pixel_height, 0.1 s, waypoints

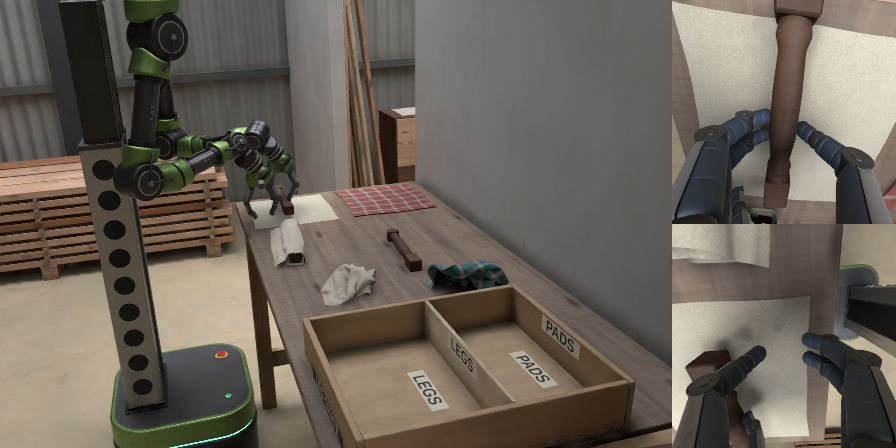R -262 648 1876, 0 100 0, -97 0 -26, 39, tips 0 -28 145, 12 28 147, -12 28 146. L -210 647 2014, 0 100 1, 96 0 26, 25, tips 0 21 145, 12 -22 147, -12 -22 147. Base. Camera 685, -2 35 94, 100 4 0

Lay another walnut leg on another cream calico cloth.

R262211037500500500501t500501500i500500500m500500500 L282197040501500499485t500487495i500513496m500513496 B500499500
